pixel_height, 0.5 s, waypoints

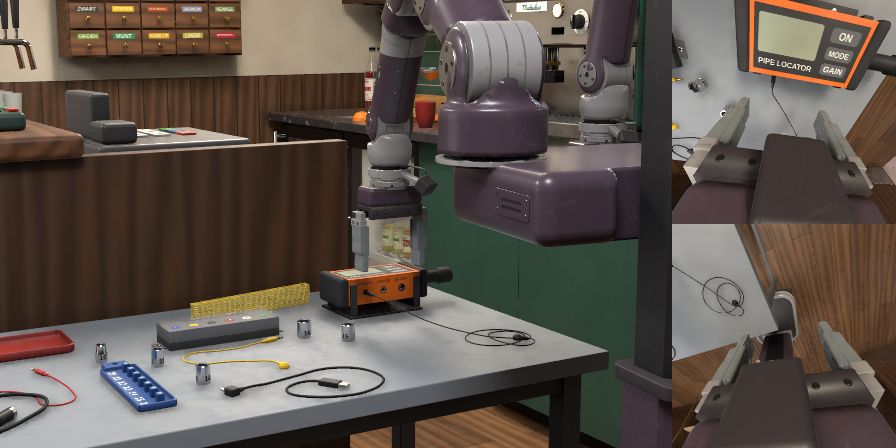R 399 277 1620, 0 100 0, 94 0 34, 94. L 84 354 1720, 0 100 -1, 89 0 45, 94. Base. Camera 455, 0 17 99, 100 1 0

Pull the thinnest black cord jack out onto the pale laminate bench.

R599221178 L387262095501499501500 B500500500
